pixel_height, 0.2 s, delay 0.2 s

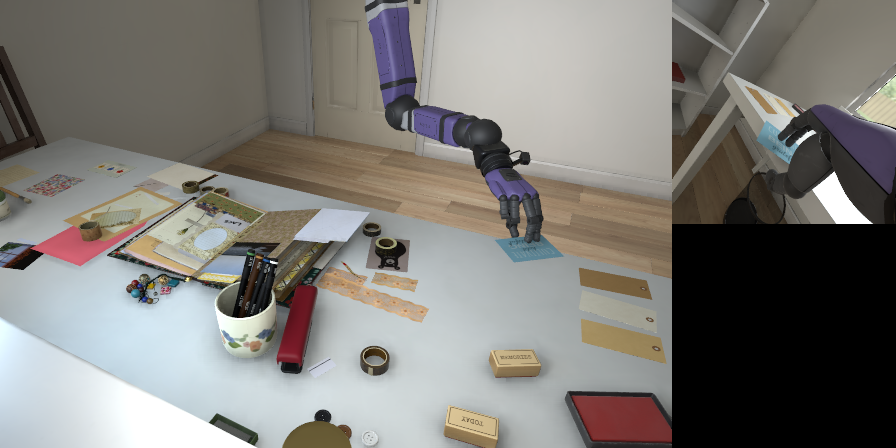R 370 503 779, 9 90 -43, 16 -43 -89, 45, tips 15 17 122, 23 78 123, 7 77 123, -9 31 77, -18 32 69. Base. Camera 511, 0 52 85, 100 1 0

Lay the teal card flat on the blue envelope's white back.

R522235004467497493489t500505500i500492500m500492500r500500501l500500502
